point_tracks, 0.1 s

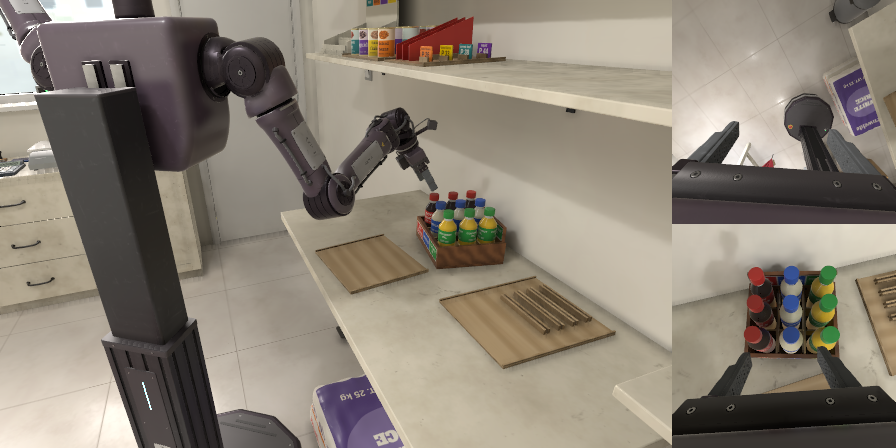R 268 -126 1233, 52 73 45, 18 42 -89, 82. L -563 -419 1275, 4 91 42, 96 8 -26, 110. Base. Camera 647, -4 -91 -42
0: (407.8, 147.3, 1.180)
1: (419.6, 174.7, 1.279)
2: (432.6, 186.0, 1.188)
10: (141.1, 42.8, 1.225)
11: (168.6, 85.5, 1.259)
12: (132.4, 85.7, 1.292)
base: (0.000, 0.000, 0.000)

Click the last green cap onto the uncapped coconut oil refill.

0: (397.2, 145.1, 1.149)
1: (406.7, 172.8, 1.261)
2: (423.7, 187.2, 1.146)
10: (141.2, 42.9, 1.225)
11: (168.6, 85.6, 1.259)
12: (132.4, 85.7, 1.293)
